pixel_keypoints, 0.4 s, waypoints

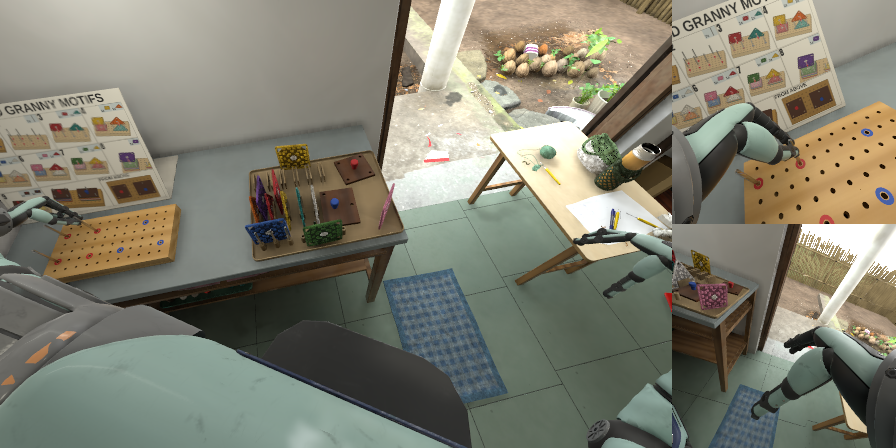R 462 74 460, -40 48 78, 0 -85 53, 81, tips 13 -10 103, 18 89 104, 3 90 105. L -651 -12 645, 46 36 81, 27 82 -51, 0, tips 13 -31 105, 14 -45 106, 6 -37 57. Base. Head 20 54. Camera 618, -3 -52 -85

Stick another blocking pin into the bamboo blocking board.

R853516500772602500742523500t500500500i500500500 L174466515t500492498i501504498m500500500
